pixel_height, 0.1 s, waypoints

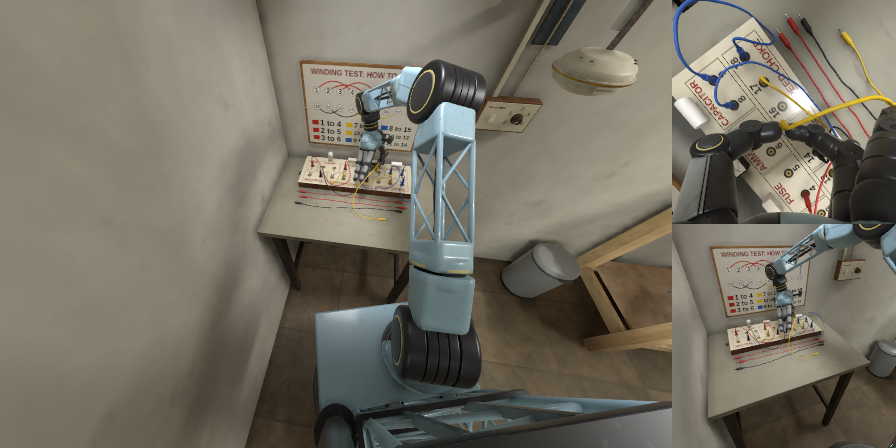R 184 683 811, 21 93 -29, -75 -4 -66, 3, tips 0 -15 158, 30 124 158, 0 11 161, -30 102 174. Base. Camera 786, 0 81 59, 100 0 0

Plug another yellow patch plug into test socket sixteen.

R375168102501500499497t500514491i500503497m500478485r500506496 B500500500
